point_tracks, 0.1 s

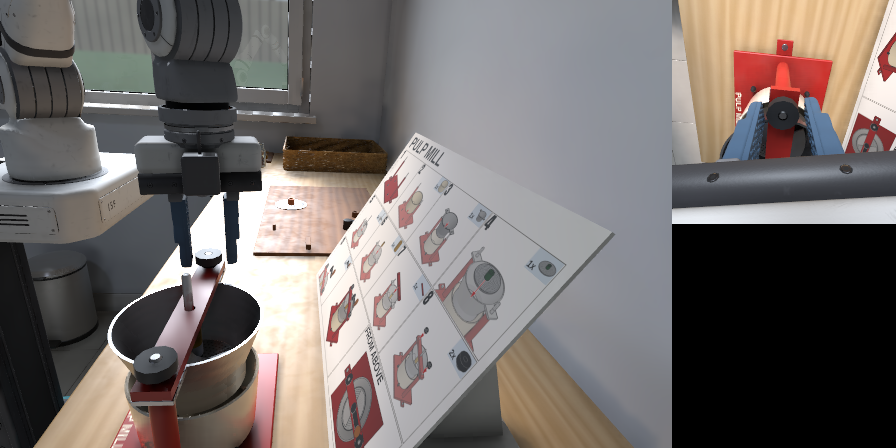R -137 30 416, -5 93 36, 96 -5 27, 35. Base. Camera 1202, 6 -93 -36
0: (199.7, 139.1, 0.373)
1: (181.1, 253.0, 0.409)
2: (234.5, 249.2, 0.424)
base: (0.000, 0.000, 0.000)

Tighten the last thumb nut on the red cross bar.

0: (199.8, 139.2, 0.373)
1: (198.5, 251.9, 0.414)
2: (218.0, 250.5, 0.419)
